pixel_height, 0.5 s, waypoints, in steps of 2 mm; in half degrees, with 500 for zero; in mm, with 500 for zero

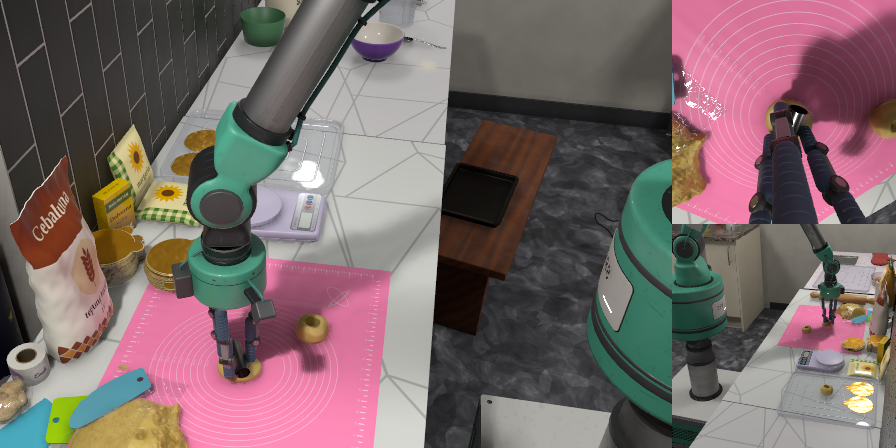R -119 803 735, 0 100 0, 19 0 98, 33. Camera 1596, 2 60 80, 100 -4 0

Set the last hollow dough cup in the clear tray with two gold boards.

R233355397500500500517
